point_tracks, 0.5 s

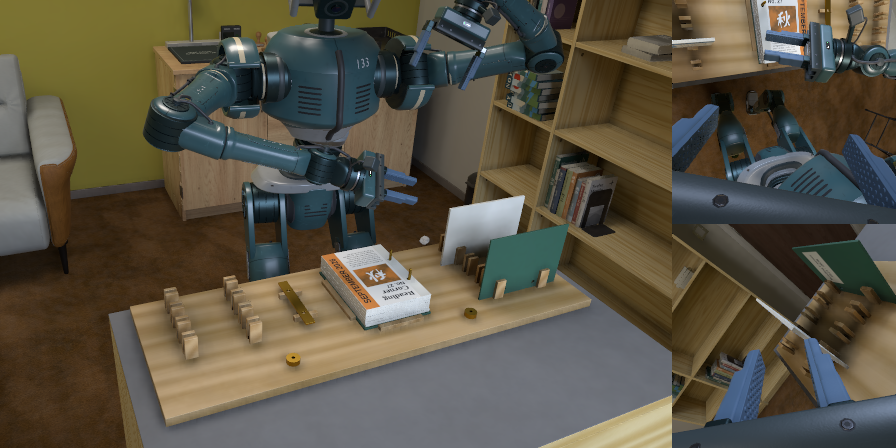R 158 -71 1339, 92 22 34, -4 88 -47, 36. L 217 -318 1321, -41 89 22, -89 -34 -29, 110. Base. Camera 1609, 6 -88 -48
0: (358.2, 175.9, 1.298)
1: (409.0, 178.2, 1.352)
2: (409.5, 201.0, 1.325)
10: (464.5, 16.8, 1.295)
11: (411.8, 58.5, 1.302)
12: (464.3, 84.2, 1.340)
base: (0.000, 0.000, 0.000)

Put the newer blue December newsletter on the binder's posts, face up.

0: (387.1, 169.5, 1.289)
1: (427.5, 179.8, 1.367)
2: (434.0, 197.8, 1.328)
10: (464.5, 16.8, 1.295)
11: (411.8, 58.5, 1.302)
12: (464.2, 84.2, 1.340)
